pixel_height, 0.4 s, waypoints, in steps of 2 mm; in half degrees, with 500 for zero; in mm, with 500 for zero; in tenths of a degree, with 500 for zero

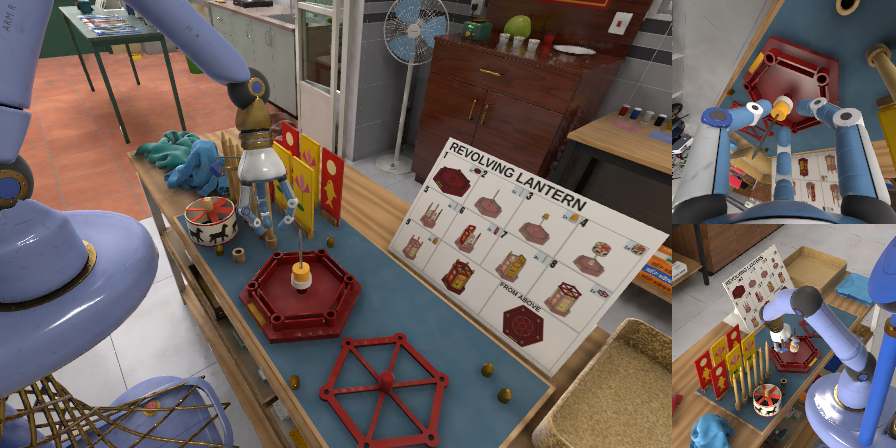R -115 438 550, 13 92 -37, 63 21 75, 34, tips 0 -25 146, 22 13 146, -21 12 146. Base. Camera 1396, 2 62 79, 100 -4 0

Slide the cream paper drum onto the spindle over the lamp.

R235205477526502508493t500502500i497499500m502499500 B500500500
